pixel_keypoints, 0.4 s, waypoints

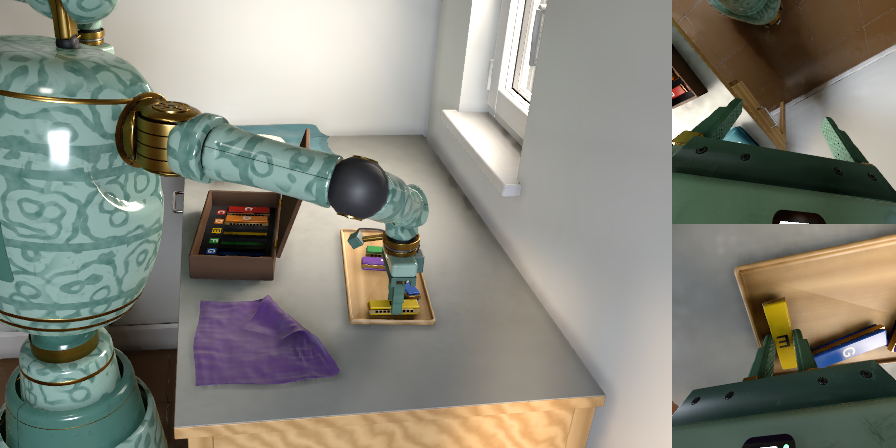R 115 154 1483, -4 88 47, -10 -47 87, 26. L -561 -302 1773, -4 88 47, -82 -30 49, 110. Base. Camera 1617, 4 -88 -47

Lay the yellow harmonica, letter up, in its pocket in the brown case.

R555475485551562493550554478 L255230500 B500500500
